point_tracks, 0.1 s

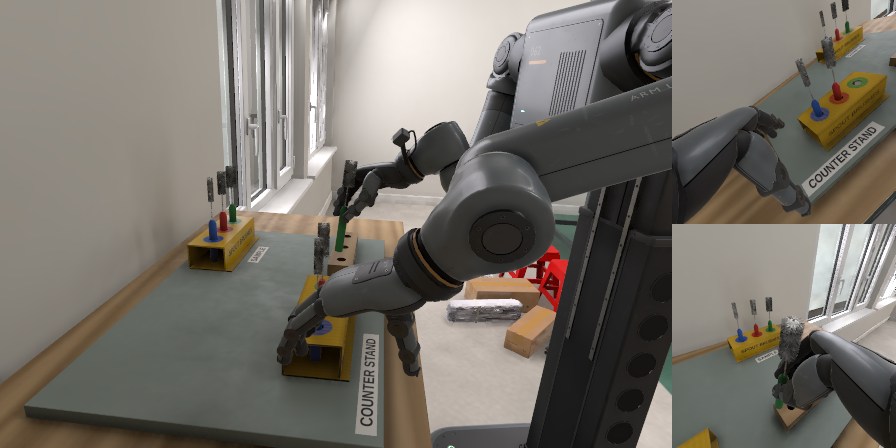R 16 -22 810, -57 82 3, -49 -37 79, 7, tips 17 33 123, 24 56 125, 6 58 124, -13 42 56. L 22 136 454, -4 88 47, 95 18 -26, 96, tips 17 13 122, 30 -110 122, 6 -106 126, -19 -115 118. Base. Camera 390, 4 -95 -32
0: (379.2, 160.0, 0.806)
1: (347.0, 214.0, 0.799)
2: (339.8, 209.0, 0.820)
3: (0.017, 0.033, 0.123)
4: (0.024, 0.056, 0.125)
5: (0.006, 0.058, 0.124)
6: (-0.013, 0.042, 0.056)
10: (362.8, 255.0, 0.397)
11: (408.9, 363.5, 0.439)
12: (305.2, 335.7, 0.469)
13: (0.017, 0.013, 0.122)
14: (0.030, -0.110, 0.122)
15: (0.006, -0.106, 0.126)
16: (-0.019, -0.115, 0.118)
base: (0.000, 0.000, 0.000)

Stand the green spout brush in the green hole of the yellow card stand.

0: (377.0, 155.7, 0.781)
1: (344.8, 211.8, 0.773)
2: (338.6, 208.2, 0.788)
3: (0.019, 0.052, 0.117)
4: (0.023, 0.047, 0.121)
5: (0.006, 0.050, 0.121)
10: (362.6, 255.2, 0.397)
11: (408.8, 363.6, 0.438)
12: (305.1, 335.9, 0.469)
14: (0.030, -0.114, 0.119)
15: (0.006, -0.107, 0.125)
